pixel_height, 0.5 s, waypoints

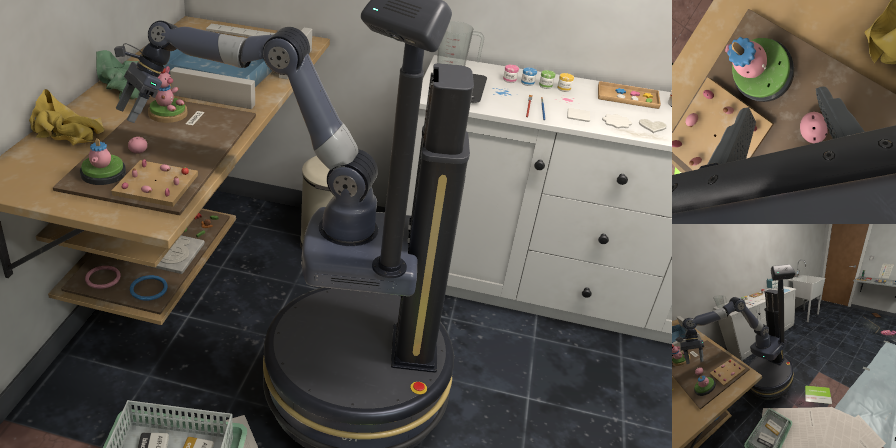R -503 944 1821, -46 83 -33, -56 2 83, 67. Base. Camera 1095, 3 57 82, 100 -5 0

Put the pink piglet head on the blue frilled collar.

R141115111496462507500
